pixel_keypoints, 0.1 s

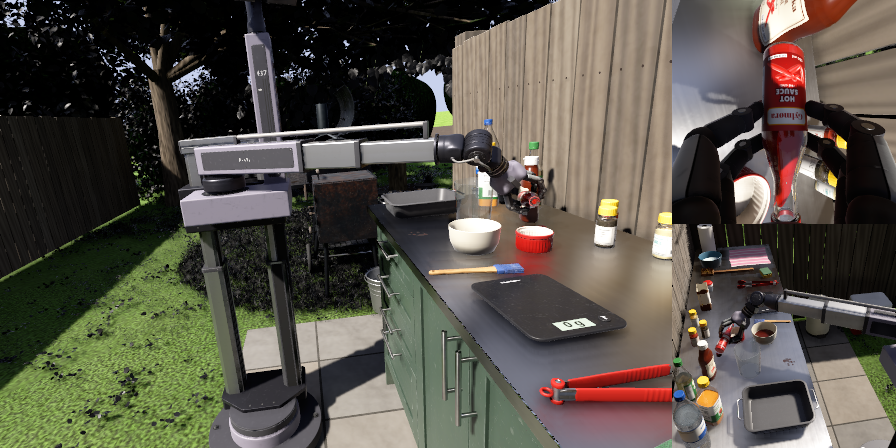R 546 -70 1083, 75 51 43, 65 -70 -30, 36, tips 19 -25 146, 18 27 146, -18 25 146, -18 -24 146. Camera 375, -8 -96 -27

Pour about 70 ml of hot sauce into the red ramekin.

R670426498686469497699454498t500518494i500474491m500476492r500524492
